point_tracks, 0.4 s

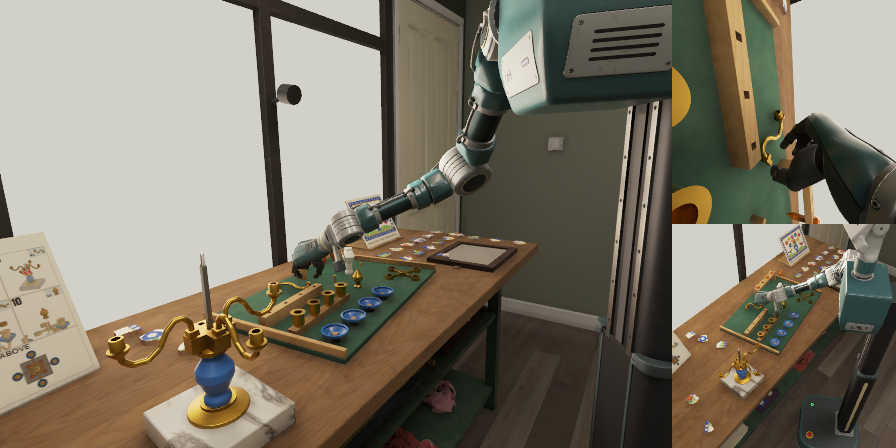R -82 146 1065, -2 66 75, -100 -1 -2, 16, tips 15 25 124, 15 69 125, 6 43 74, -10 40 66, -21 39 59. Base. Camera 399, -4 -98 -19
0: (304.9, 248.7, 0.974)
1: (312.9, 273.9, 1.065)
2: (300.3, 273.8, 1.065)
3: (0.015, 0.025, 0.124)
4: (0.015, 0.069, 0.125)
5: (0.006, 0.043, 0.074)
6: (-0.010, 0.040, 0.066)
7: (-0.021, 0.039, 0.059)
base: (0.000, 0.000, 0.000)

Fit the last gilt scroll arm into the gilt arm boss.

0: (305.4, 251.5, 0.979)
1: (313.2, 276.3, 1.070)
2: (300.6, 276.2, 1.069)
4: (0.015, 0.068, 0.125)
